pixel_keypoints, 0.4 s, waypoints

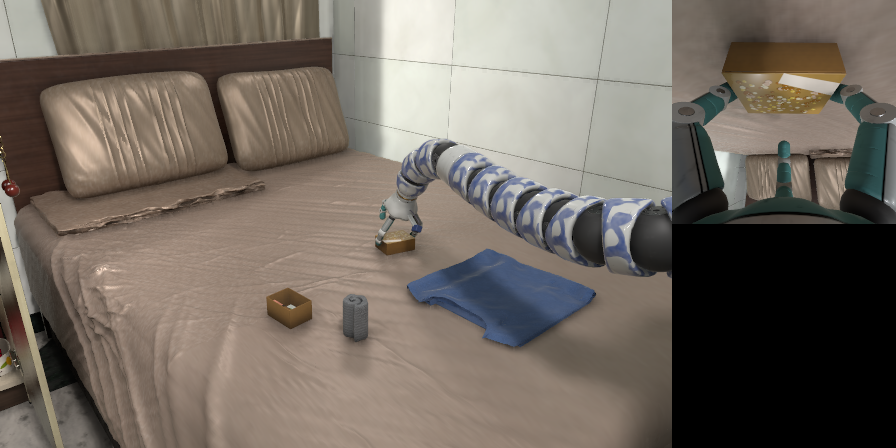R 160 19 1601, -19 64 75, -97 -23 -5, 102, tips 0 -61 146, 51 31 146, -49 28 147. Camera 668, -2 -93 -38

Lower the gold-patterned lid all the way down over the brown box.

R565468500568514500540504501t500511501i481487499m517490498
